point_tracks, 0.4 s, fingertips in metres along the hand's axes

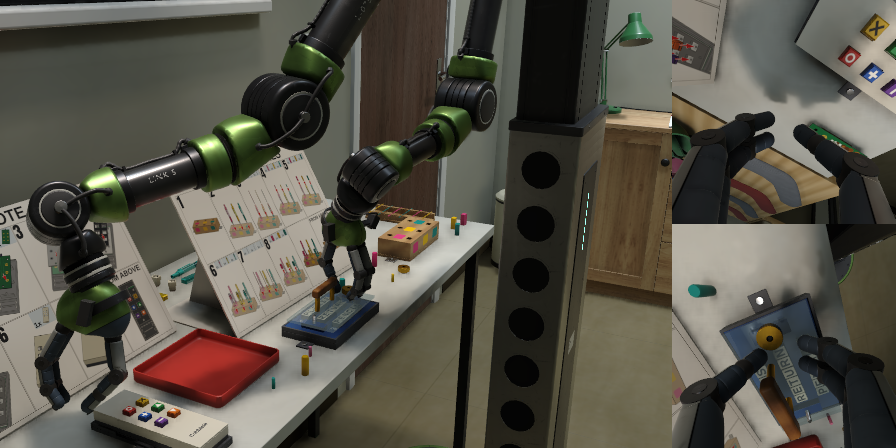R 19 119 1391, 5 96 27, 72 16 -68, 30, tips 0 -25 146, 12 22 147, -12 22 146. L -332 221 954, -22 97 4, 97 22 1, 18, tips 0 18 146, 12 -17 147, -12 -16 146. Base. Camera 604, 1 -95 -31
0: (342.3, 224.9, 1.359)
1: (335.4, 284.2, 1.408)
2: (355.0, 290.0, 1.374)
3 thumb: (0.000, -0.025, 0.146)
4 index: (0.012, 0.022, 0.147)
5 middle: (-0.012, 0.022, 0.146)
10: (94.3, 305.2, 0.949)
11: (88.9, 400.0, 0.954)
12: (59.8, 393.4, 0.954)
13 thumb: (0.000, 0.018, 0.146)
14 index: (0.012, -0.017, 0.147)
15 middle: (-0.012, -0.016, 0.146)
base: (0.000, 0.000, 0.000)

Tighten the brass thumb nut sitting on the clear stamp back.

0: (347.5, 222.9, 1.378)
1: (336.8, 281.0, 1.427)
2: (358.5, 286.3, 1.401)
3 thumb: (0.000, -0.024, 0.145)
4 index: (0.012, 0.021, 0.147)
5 middle: (-0.012, 0.021, 0.146)
10: (95.3, 303.9, 0.950)
11: (89.9, 398.6, 0.955)
12: (60.7, 391.9, 0.955)
13 thumb: (0.000, 0.018, 0.145)
14 index: (0.012, -0.018, 0.147)
